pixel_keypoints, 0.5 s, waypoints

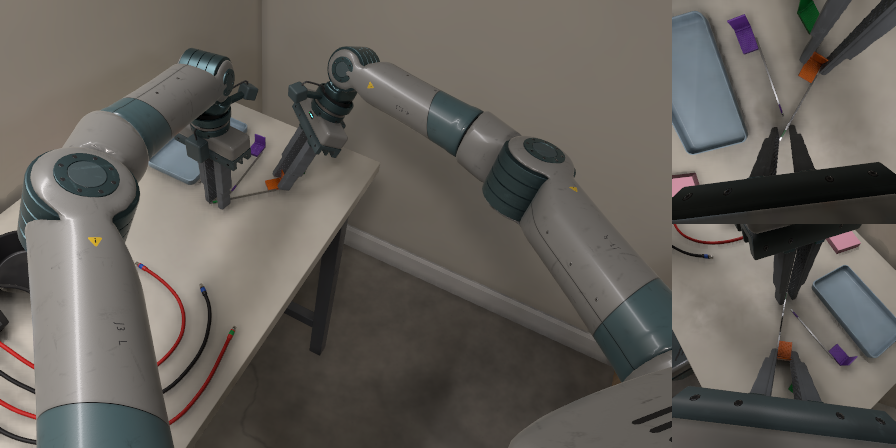R -102 -90 1033, -51 65 56, -36 -75 55, 24. L -219 -49 991, -9 66 74, 84 45 -30, 19. Camera 757, 10 -64 -76

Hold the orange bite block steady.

R475362499447439502443428490 L376387496384464500378454497
